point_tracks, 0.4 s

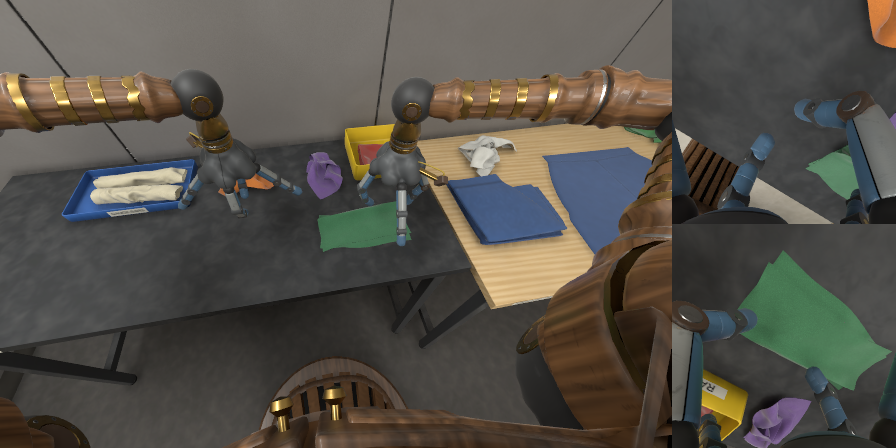R 148 -66 722, 0 59 81, -100 5 -3, 83, tips 0 -52 179, 146 0 158, 0 51 179, -145 0 159. L -242 -58 682, 0 58 81, -17 -80 58, 40, tips 0 30 179, 146 0 158, 0 -30 179, -144 0 160. Base. Head -10 54. Camera 650, 0 -58 -81
0: (396.4, 166.0, 0.625)
1: (406.8, 198.3, 0.723)
2: (369.8, 200.0, 0.720)
3: (0.000, -0.052, 0.179)
4: (0.146, 0.000, 0.158)
5: (0.000, 0.051, 0.179)
6: (-0.145, 0.000, 0.159)
10: (227.7, 166.0, 0.584)
11: (243.1, 192.6, 0.699)
12: (242.4, 209.6, 0.665)
13: (0.000, 0.030, 0.179)
14: (0.146, 0.000, 0.158)
15: (0.000, -0.030, 0.179)
16: (-0.144, 0.000, 0.160)
base: (0.000, 0.000, 0.000)
head: (-0.172, 0.942)

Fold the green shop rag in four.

0: (369.7, 180.6, 0.642)
1: (382.6, 208.4, 0.745)
2: (347.5, 213.6, 0.734)
3: (0.000, -0.051, 0.178)
4: (0.145, 0.000, 0.158)
6: (-0.146, 0.000, 0.158)
10: (227.5, 166.1, 0.584)
11: (243.0, 192.6, 0.699)
12: (242.3, 209.6, 0.664)
13: (0.000, 0.029, 0.179)
16: (-0.146, 0.000, 0.157)
